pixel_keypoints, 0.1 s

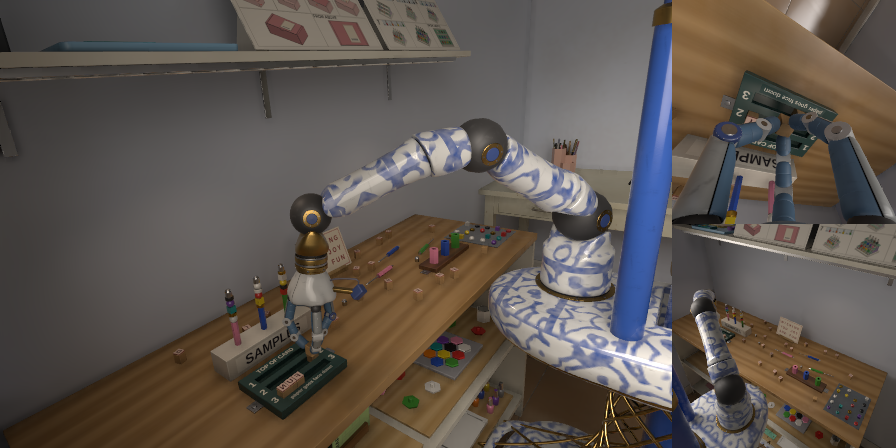R -46 227 778, -1 97 24, -71 16 -68, 15, tips 0 -14 145, 14 7 146, -15 8 146. Base. Camera 546, -9 -94 -32

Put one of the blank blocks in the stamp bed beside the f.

R473609486477693479469700490t500503499i489497496m512498495 B500500500
